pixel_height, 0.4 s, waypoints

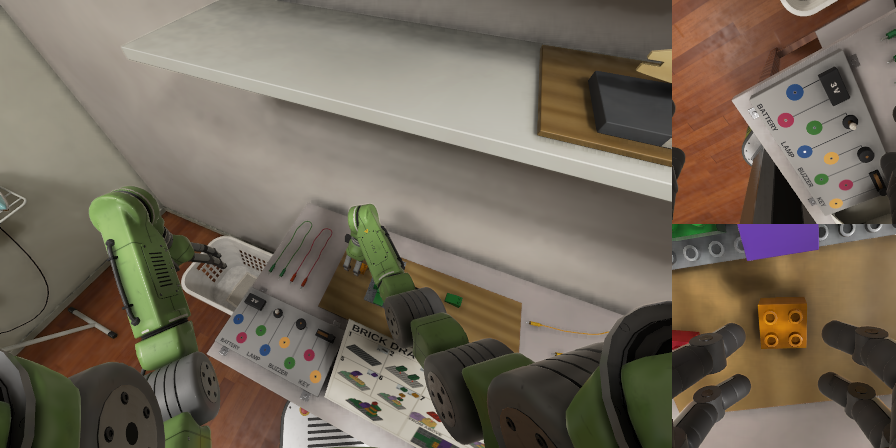R 77 853 445, 0 100 -1, -51 0 -86, 46, tips 18 -31 147, 18 31 147, -18 30 146, -18 -31 146. L -357 618 285, 0 100 0, 81 0 58, 126, tips 18 74 147, 18 -74 147, -18 -74 147, -18 74 147. Base. Camera 900, 0 81 58, 100 0 0

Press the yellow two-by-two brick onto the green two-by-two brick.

R357264029500500500499i500500500m500500500r500500500 L190275283 B500500500
